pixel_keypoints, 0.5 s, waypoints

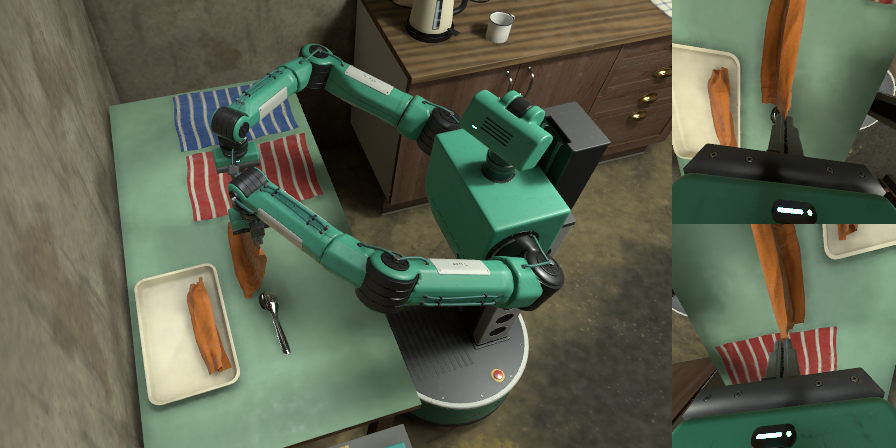R -256 -111 1496, -1 61 79, -96 21 -18, 2. L -195 38 1384, -3 56 83, 96 -22 18, 2. Base. Camera 2139, 2 -60 -80

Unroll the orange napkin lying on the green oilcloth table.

R456428597460468590455469591 L476512605479547597474549598 B500500500
